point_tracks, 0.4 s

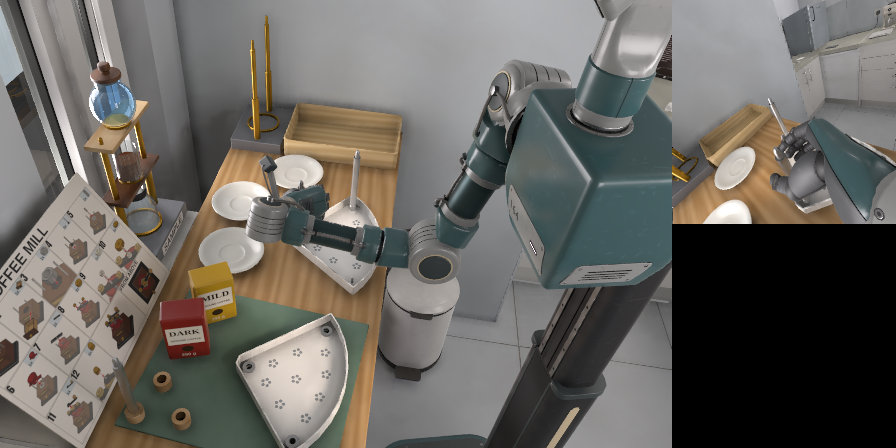R -77 -68 1286, -24 -16 96, 97 -14 22, 32, tips 15 23 124, 21 70 126, 4 70 125, -13 71 122, -28 72 109. Base. Camera 993, 5 -73 -69
0: (311.1, 198.6, 1.171)
1: (288.9, 193.8, 1.280)
2: (311.7, 190.7, 1.291)
3: (0.015, 0.023, 0.124)
4: (0.021, 0.070, 0.126)
5: (0.004, 0.070, 0.125)
6: (-0.013, 0.071, 0.122)
7: (-0.028, 0.072, 0.109)
base: (0.000, 0.000, 0.000)

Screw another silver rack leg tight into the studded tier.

0: (310.7, 197.6, 1.169)
1: (288.5, 192.8, 1.278)
2: (311.2, 189.8, 1.289)
4: (0.022, 0.070, 0.125)
6: (-0.013, 0.072, 0.122)
